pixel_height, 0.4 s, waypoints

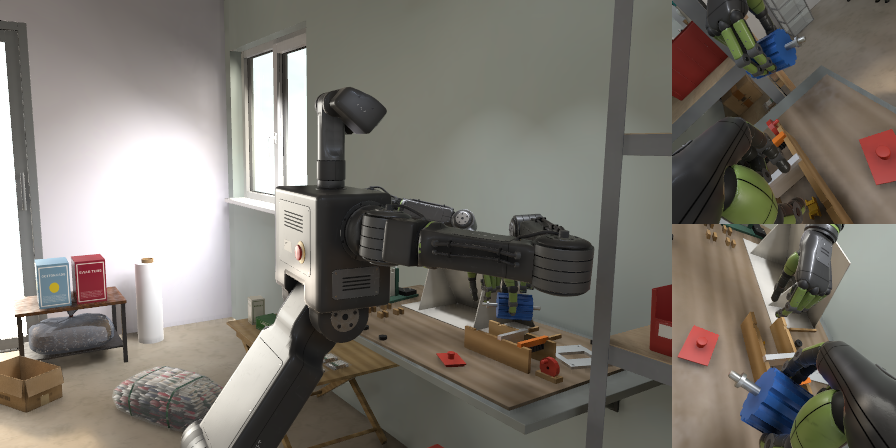R 407 371 1288, 0 100 1, 19 -1 98, 53, tips 14 14 124, 23 82 125, 6 82 125, -10 43 56, -22 42 51. L 391 411 1491, 0 100 -7, -38 6 92, 16, tips 16 -24 124, 16 -67 124, 6 -43 74, -10 -41 65, -21 -39 59. Base. Camera 571, 0 14 99, 100 0 0

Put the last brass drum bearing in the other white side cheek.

R510304201500500500485t503542486i498478496m499477494r501499500l500500500 L495305142499507499506t499503501i499494501m500499500r500500500l501500500 B500500500
